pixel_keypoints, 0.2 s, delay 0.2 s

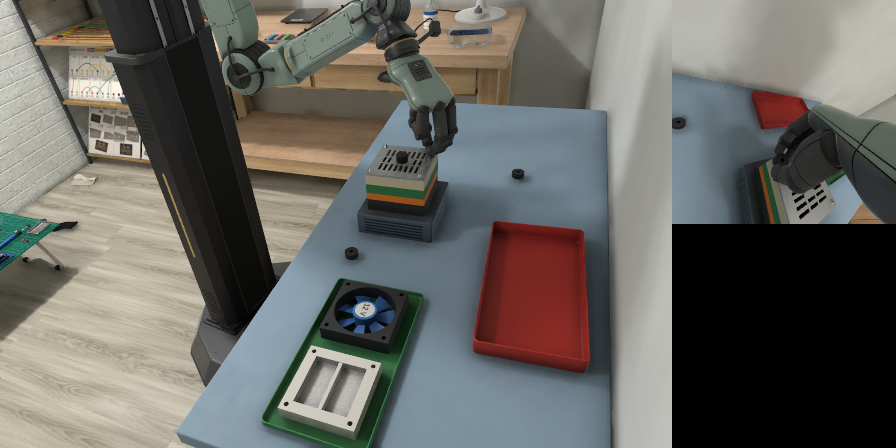R 184 -157 968, 10 80 60, 40 51 -76, 15, tips 21 39 148, 31 74 149, 8 72 149, -14 49 73. Camera 623, -12 -79 -60

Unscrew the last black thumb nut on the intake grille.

R593287499589375491599377507t499518494i498491497m500491496r500502496
